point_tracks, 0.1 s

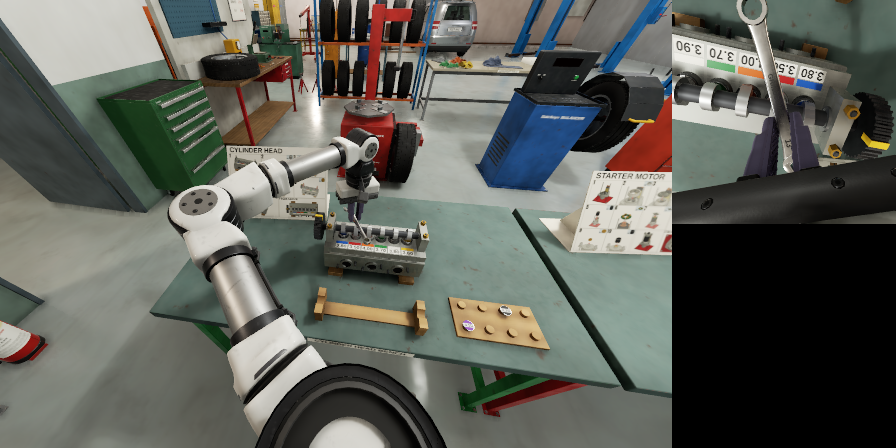R 57 -23 684, -1 73 68, -96 19 -22, 14. Base. Camera 1472, 0 -72 -69
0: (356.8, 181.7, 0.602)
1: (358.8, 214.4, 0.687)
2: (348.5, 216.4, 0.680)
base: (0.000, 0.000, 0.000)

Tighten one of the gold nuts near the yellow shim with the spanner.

0: (373.5, 183.0, 0.597)
1: (370.3, 216.9, 0.679)
2: (363.7, 216.5, 0.679)
